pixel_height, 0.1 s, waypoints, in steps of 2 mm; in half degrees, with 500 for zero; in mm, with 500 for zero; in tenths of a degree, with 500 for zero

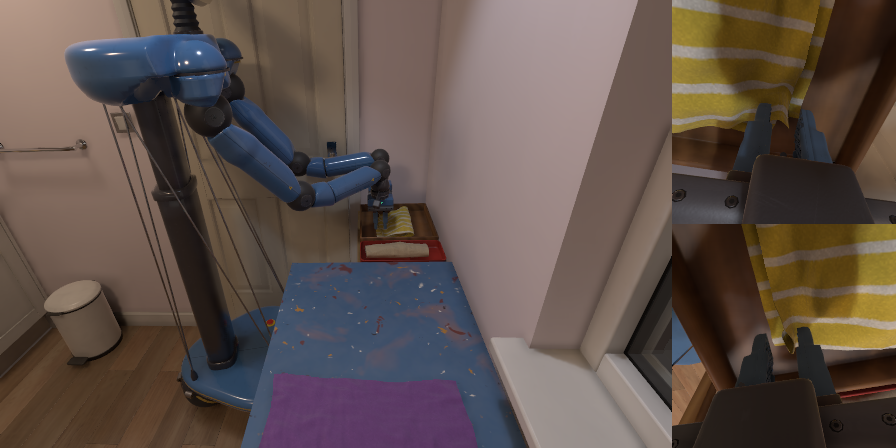R 141 671 1188, 2 100 0, 100 -2 -6, 24. L 154 673 1325, 2 100 0, -100 2 5, 24. Base. Camera 1504, -2 48 87, 100 5 0

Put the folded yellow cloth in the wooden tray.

R381224416500500498488 L380208415500500498488 B500500500
